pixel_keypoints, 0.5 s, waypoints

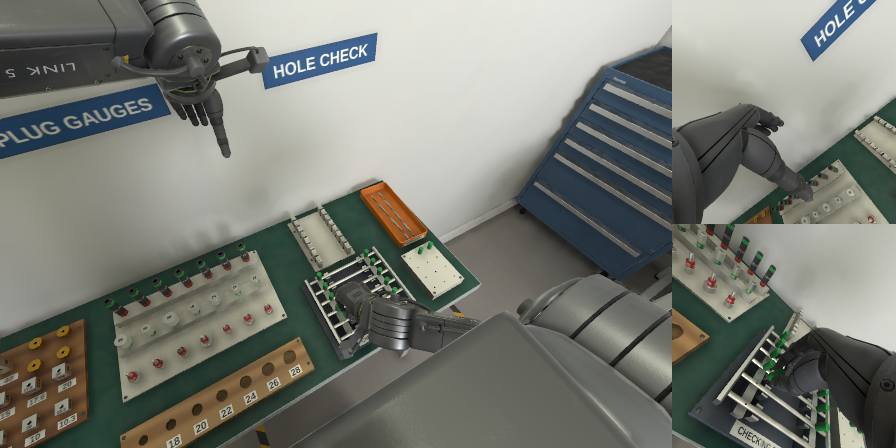R 24 194 661, -4 57 82, -49 -72 48, 6, tips 12 30 105, 18 49 105, 3 47 105, -8 34 55, -18 33 50. L -188 -143 468, 0 62 78, 48 69 -55, 81, tips 13 10 103, 18 -89 104, 3 -90 105, -11 -90 102, -24 -88 86. Base. Head -29 52. Camera 1557, 0 -62 -79

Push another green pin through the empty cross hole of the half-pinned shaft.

R507600522509638517506628513t501506498i499494498m500499500r500500500l500500500 L351242500 B500500500
